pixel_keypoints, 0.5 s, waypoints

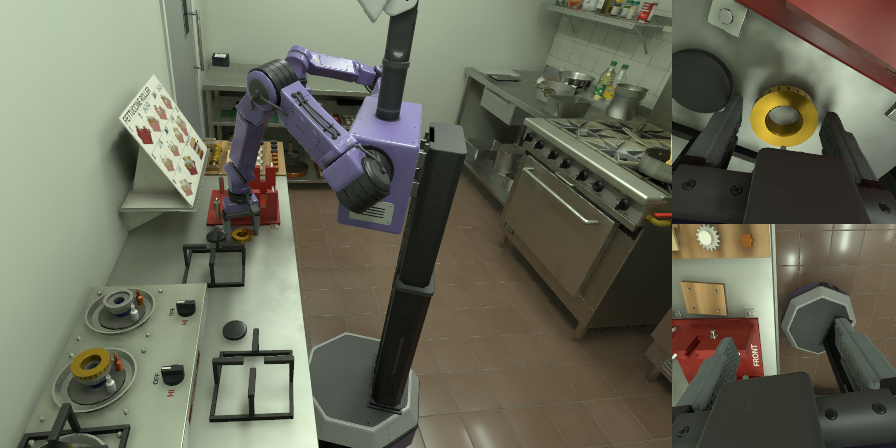R -146 -369 1489, -9 83 55, 94 -10 32, 94. L -290 28 1277, -9 83 55, 90 -17 41, 76. Base. Camera 771, 9 -83 -55

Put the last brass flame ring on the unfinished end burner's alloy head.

R460295500 L404460498417507494394513502 B500500500
